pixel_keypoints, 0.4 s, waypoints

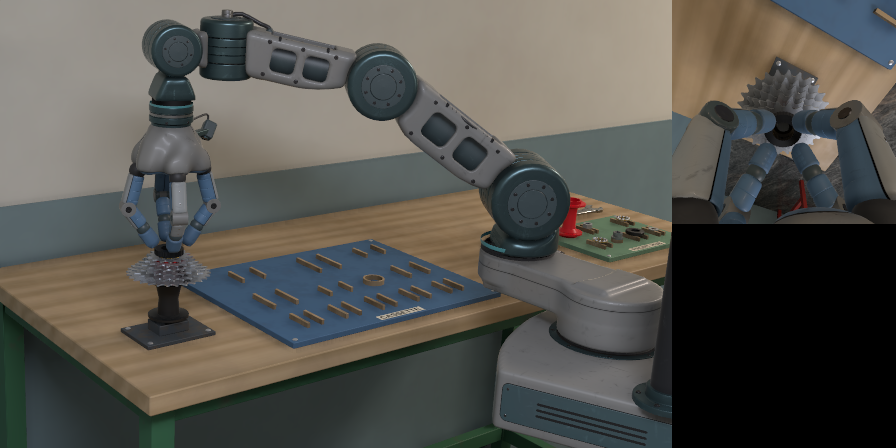R -232 16 1563, -5 96 28, 33 28 -90, 30, tips 0 -25 157, 24 0 157, 0 24 157, -24 0 157. Base. Camera 605, 5 -96 -28

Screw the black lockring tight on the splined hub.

R335400502327516501342533502t500499500i501500501m500501501r499500501 B500500500
